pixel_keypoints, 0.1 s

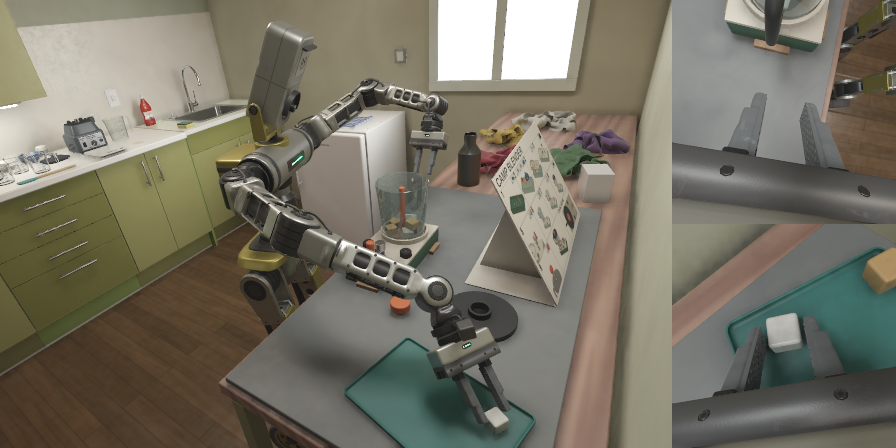R 259 309 641, 38 86 -33, -91 28 -31, 37. L 280 -174 1238, -18 98 5, -81 -18 55, 33. Base. Camera 1589, -12 -88 -47

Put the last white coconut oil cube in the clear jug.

R621680496669774494645794496 L593363500 B500500500
